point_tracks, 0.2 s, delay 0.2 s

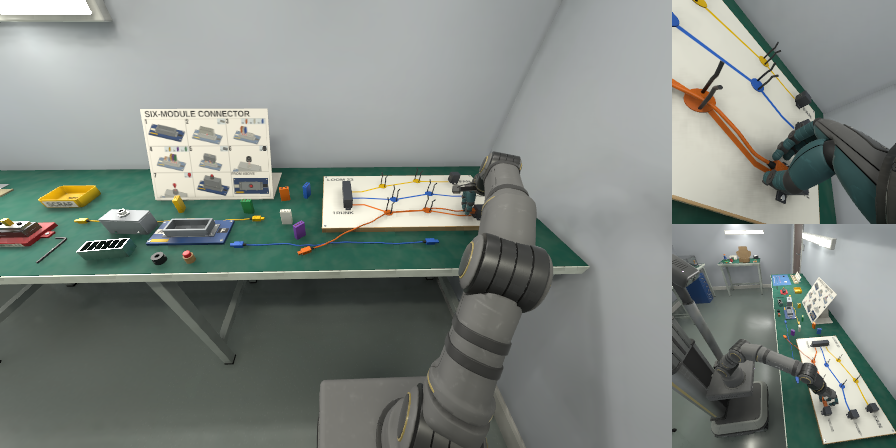R 412 -50 704, 14 77 62, 27 -64 72, 22, tips 14 20 105, 19 47 104, 4 62 105. Base. Camera 474, 0 -75 -66
0: (475.8, 172.3, 0.629)
1: (467.0, 211.0, 0.689)
2: (465.0, 203.3, 0.719)
3: (0.014, 0.020, 0.105)
4: (0.019, 0.047, 0.104)
5: (0.004, 0.062, 0.105)
base: (0.000, 0.000, 0.000)

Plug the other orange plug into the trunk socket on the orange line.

0: (478.2, 153.9, 0.582)
1: (465.1, 199.6, 0.634)
2: (459.7, 187.0, 0.685)
3: (0.013, 0.008, 0.104)
4: (0.018, 0.070, 0.105)
5: (0.004, 0.069, 0.105)
